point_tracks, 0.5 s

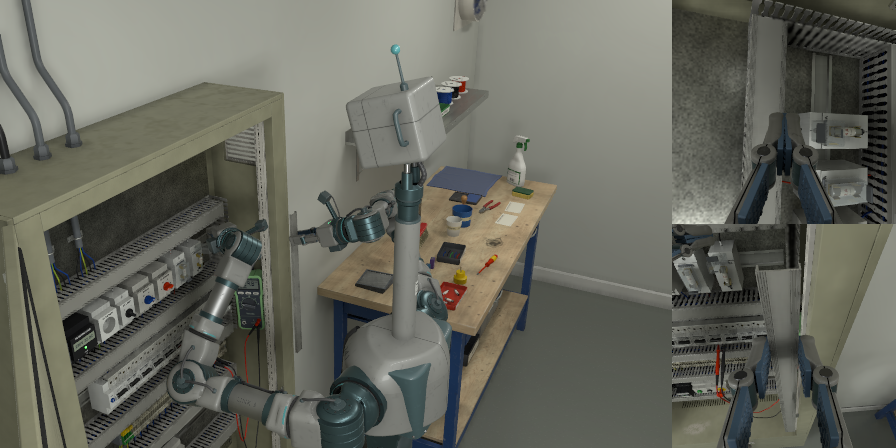R -96 36 1800, -80 14 58, 50 -38 78, 23. L -316 20 1787, -48 -16 86, 24 92 31, 0. Base. Camera 1427, -1 -90 -43
0: (335.3, 230.6, 1.730)
1: (293.5, 240.1, 1.783)
2: (302.5, 233.5, 1.817)
10: (228.0, 239.6, 1.683)
11: (213.0, 234.5, 1.790)
12: (210.6, 227.4, 1.784)
base: (0.000, 0.000, 0.000)

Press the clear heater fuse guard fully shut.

0: (335.8, 230.9, 1.728)
1: (296.3, 238.6, 1.790)
2: (300.5, 235.5, 1.805)
10: (227.7, 239.8, 1.683)
11: (212.7, 234.6, 1.790)
12: (210.4, 227.4, 1.783)
